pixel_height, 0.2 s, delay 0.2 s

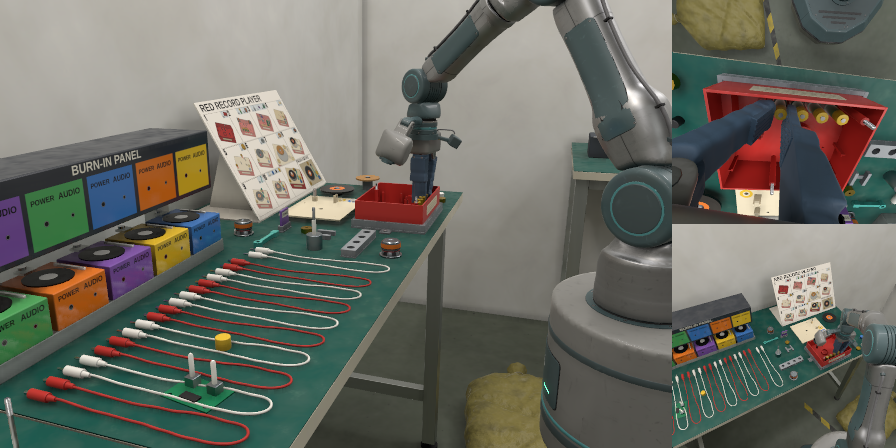R 187 332 1316, -2 100 -4, -50 -4 -86, 12. Base. Camera 382, 0 29 96, 100 1 0

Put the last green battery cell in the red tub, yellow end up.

R419197050500500500515
